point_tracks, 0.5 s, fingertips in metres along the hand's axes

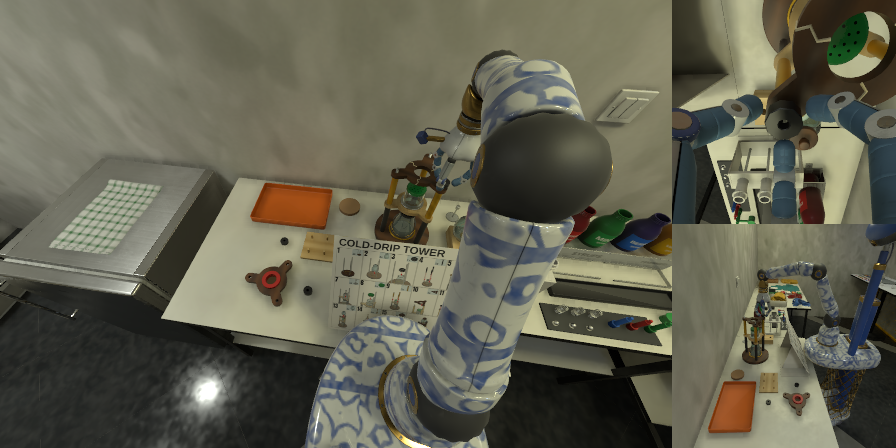R 280 -112 646, -1 60 80, 63 -62 47, 36, tips 0 -26 146, 23 14 146, -22 13 146. Base. Head 8 53. Camera 775, 0 -60 -80
0: (463.7, 138.6, 0.549)
1: (439.4, 185.1, 0.633)
2: (448.8, 173.4, 0.659)
3 thumb: (0.000, -0.026, 0.146)
4 index: (0.023, 0.014, 0.146)
5 middle: (-0.022, 0.013, 0.146)
base: (0.000, 0.000, 0.000)
head: (0.140, 0.927)

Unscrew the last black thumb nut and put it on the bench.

0: (463.4, 138.4, 0.549)
1: (432.8, 177.3, 0.649)
2: (455.5, 181.0, 0.641)
